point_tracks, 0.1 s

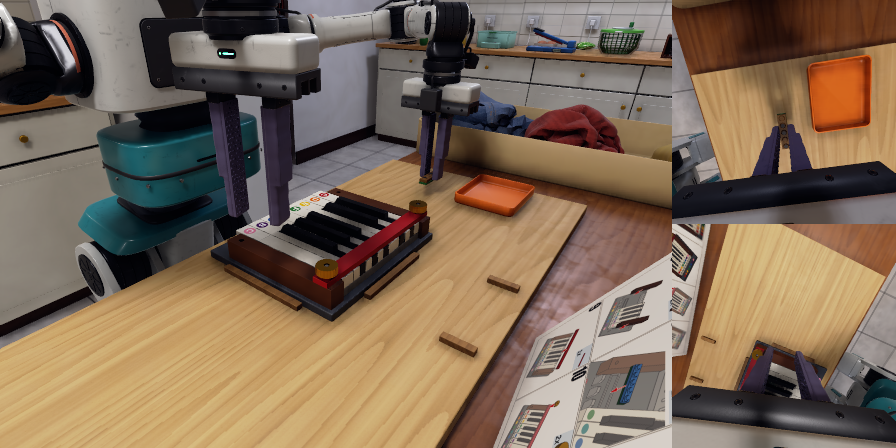R -81 -18 438, 0 89 46, -91 -19 36, 40. L 184 -101 806, 0 89 46, 78 29 -56, 15. Base. Camera 1145, 0 -89 -46
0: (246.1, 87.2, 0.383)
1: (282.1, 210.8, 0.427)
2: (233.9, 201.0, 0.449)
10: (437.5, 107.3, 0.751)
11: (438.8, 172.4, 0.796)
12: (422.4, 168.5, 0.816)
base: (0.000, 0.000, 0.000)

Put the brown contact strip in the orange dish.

0: (246.1, 87.3, 0.383)
1: (282.1, 210.9, 0.427)
2: (233.9, 201.1, 0.449)
10: (447.3, 100.1, 0.740)
11: (447.0, 166.3, 0.787)
12: (432.2, 162.9, 0.804)
